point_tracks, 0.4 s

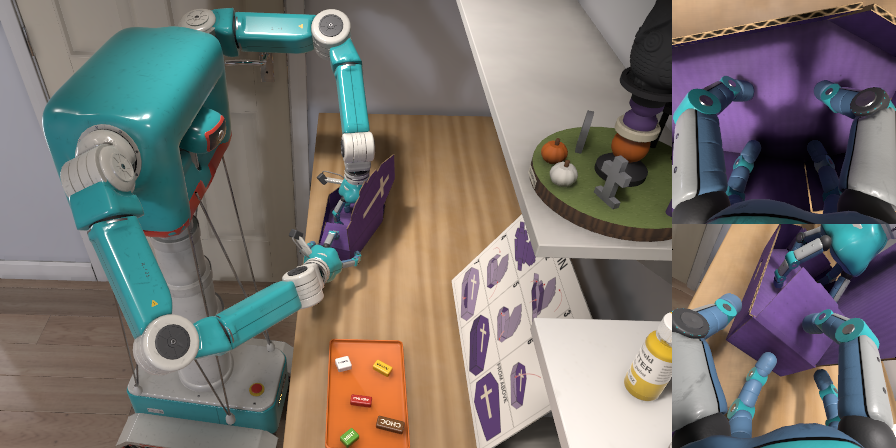R -4 59 1372, 29 -31 91, 95 21 -23, 92, tips 0 -53 123, 30 0 124, 0 52 123, -19 0 121. L 50 -14 1506, 0 75 66, -48 -58 66, 70, tips 0 42 123, 41 0 123, 0 -42 123, -42 0 123. Base. Camera 998, 1 -75 -66
0: (316.9, 268.5, 1.263)
1: (310.3, 243.6, 1.385)
2: (356.8, 254.3, 1.359)
3: (0.000, -0.053, 0.123)
4: (0.030, 0.000, 0.124)
5: (0.000, 0.052, 0.123)
6: (-0.019, 0.000, 0.121)
10: (355.9, 179.2, 1.427)
11: (346.1, 207.5, 1.536)
12: (364.0, 227.8, 1.476)
13: (0.000, 0.042, 0.123)
14: (0.041, 0.000, 0.123)
15: (0.000, -0.042, 0.123)
16: (-0.042, 0.000, 0.123)
base: (0.000, 0.000, 0.000)

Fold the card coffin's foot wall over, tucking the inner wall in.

0: (319.0, 264.7, 1.267)
1: (311.2, 243.9, 1.391)
2: (357.5, 254.3, 1.366)
3: (0.000, -0.053, 0.124)
4: (0.030, 0.000, 0.123)
5: (0.000, 0.053, 0.123)
6: (-0.023, 0.000, 0.123)
10: (355.5, 182.3, 1.433)
11: (346.0, 210.0, 1.542)
12: (363.9, 230.3, 1.483)
14: (0.045, 0.000, 0.125)
15: (0.000, -0.041, 0.124)
16: (-0.041, 0.000, 0.123)
